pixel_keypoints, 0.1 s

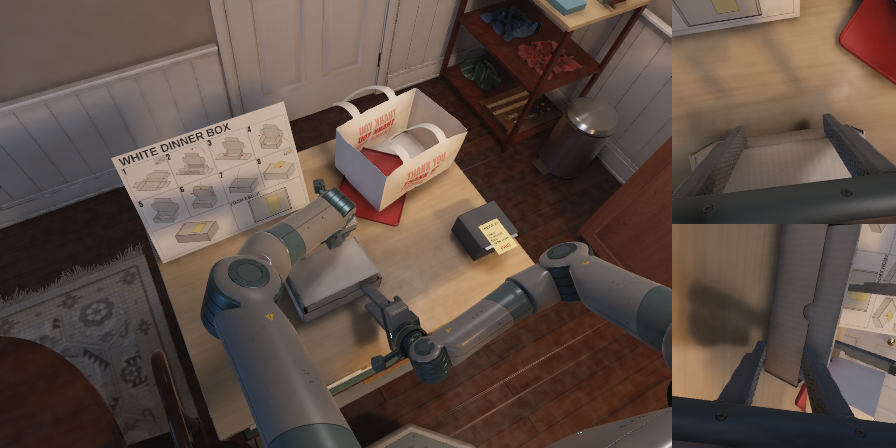R 80 178 1124, -40 -33 86, -24 -86 -45, 46. L -37 57 1180, -13 34 93, 89 -38 26, 100. Base. Camera 1106, 4 -51 -86

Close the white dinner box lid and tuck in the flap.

R558647492535623491531593494 L490510501505519500463547500 B500500500
